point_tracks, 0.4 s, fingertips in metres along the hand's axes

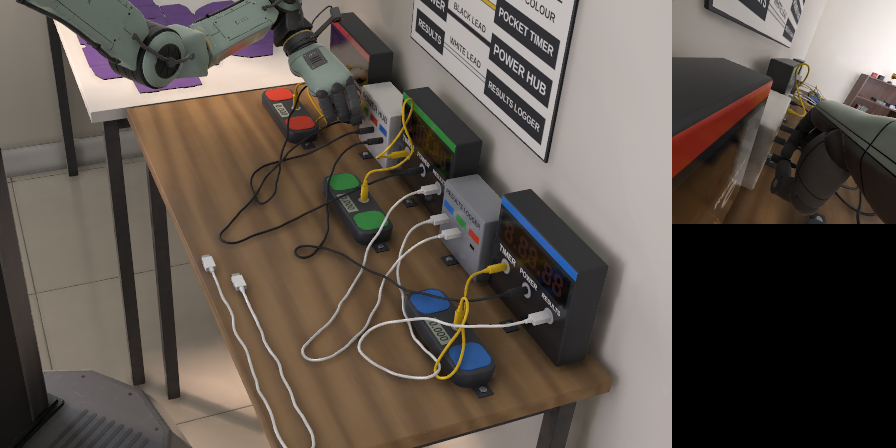R 30 -186 1793, 34 83 44, 34 33 -88, 0, tips 23 43 129, 25 66 131, 8 54 75, -14 52 67. Base. Camera 1702, 4 -82 -57
0: (328.8, 66.0, 1.740)
1: (348.8, 122.4, 1.802)
2: (352.7, 124.9, 1.785)
3 thumb: (0.023, 0.043, 0.129)
4 index: (0.025, 0.066, 0.131)
5 middle: (0.008, 0.054, 0.075)
6 ring: (-0.014, 0.052, 0.067)
base: (0.000, 0.000, 0.000)

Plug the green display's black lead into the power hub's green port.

0: (336.8, 64.0, 1.746)
1: (356.8, 120.5, 1.807)
2: (360.5, 123.1, 1.788)
3 thumb: (0.028, 0.071, 0.110)
4 index: (0.031, 0.040, 0.111)
6 ring: (-0.014, 0.052, 0.068)
